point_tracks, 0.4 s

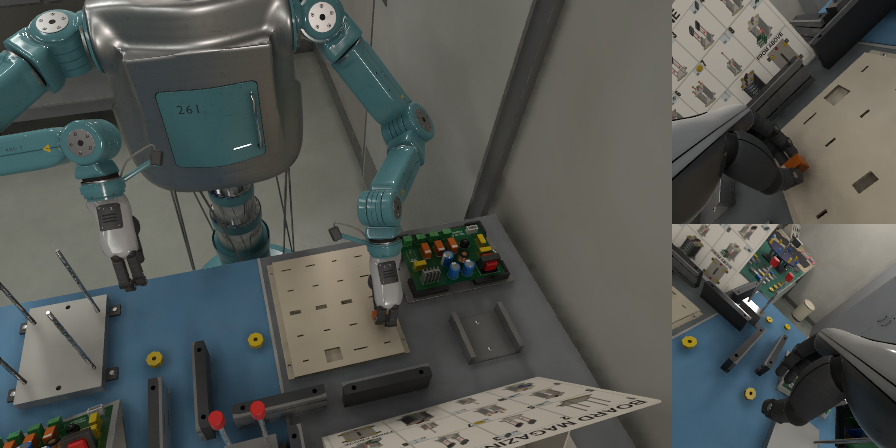R -334 75 845, -1 65 76, 24 74 -63, 34, tips 15 23 124, 21 71 125, 4 71 125. L 89 177 992, -1 65 76, -24 -74 63, 13, tips 15 -31 125, 24 -59 126, 7 -59 126. Base. Camera 892, 1 -65 -76
0: (114.4, 221.3, 0.754)
1: (137.8, 255.1, 0.862)
2: (137.4, 280.4, 0.829)
3: (0.015, 0.023, 0.124)
4: (0.021, 0.071, 0.125)
5: (0.004, 0.071, 0.125)
10: (384.7, 278.3, 0.901)
11: (377.1, 305.2, 1.003)
12: (382.0, 319.3, 0.982)
13: (0.015, -0.031, 0.125)
14: (0.024, -0.059, 0.126)
15: (0.007, -0.059, 0.126)
base: (0.000, 0.000, 0.000)

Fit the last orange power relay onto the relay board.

3: (0.016, 0.022, 0.125)
5: (0.004, 0.071, 0.126)
10: (389.9, 262.8, 0.889)
11: (383.4, 294.5, 0.987)
12: (384.5, 303.3, 0.974)
13: (0.016, -0.046, 0.120)
14: (0.023, -0.056, 0.124)
15: (0.006, -0.053, 0.123)
